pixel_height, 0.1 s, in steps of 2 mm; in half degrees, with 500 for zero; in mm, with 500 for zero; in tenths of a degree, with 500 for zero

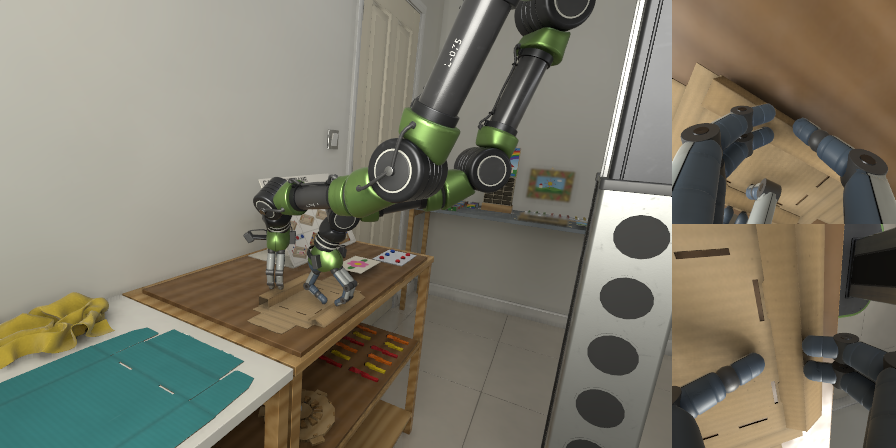R 16 395 868, 23 96 -13, 83 -26 -49, 29, tips 0 -24 128, 12 22 130, -12 23 130. L -129 361 916, 0 100 0, 2 0 100, 16, tips 0 17 145, 12 -16 146, -12 -16 146. Base. Camera 1195, 1 22 98, 100 -6 0

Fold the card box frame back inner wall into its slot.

R332306396499500499515t500483506i500500501m500499500 L277284412500500499506t500501500i500500500m500488505
